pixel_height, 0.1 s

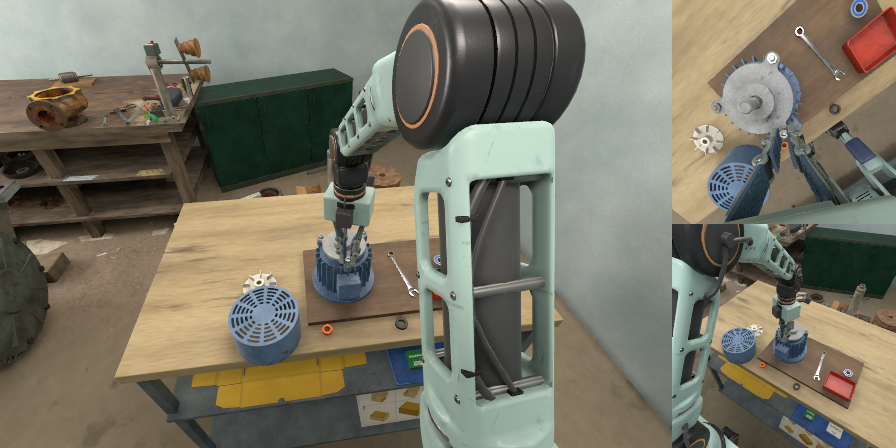R 29 532 509, 1 100 -1, 96 -1 -27, 12. Base. Head -7 40. Camera 710, 0 65 76, 100 0 0

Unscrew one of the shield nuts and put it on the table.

R347253183500493500488 B500500500 E500499
